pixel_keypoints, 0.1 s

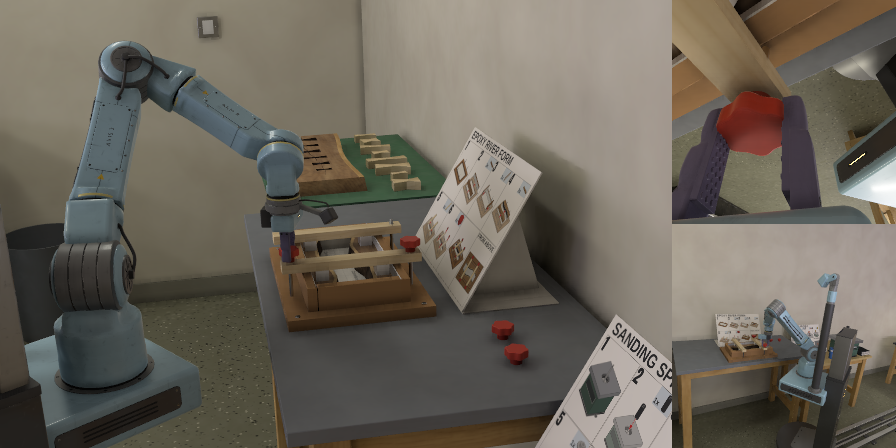R -94 59 1713, 5 95 30, -14 31 -94, 32. Base. Camera 693, -5 -95 -31

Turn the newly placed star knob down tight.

R443455502451542492445547511 B500500500
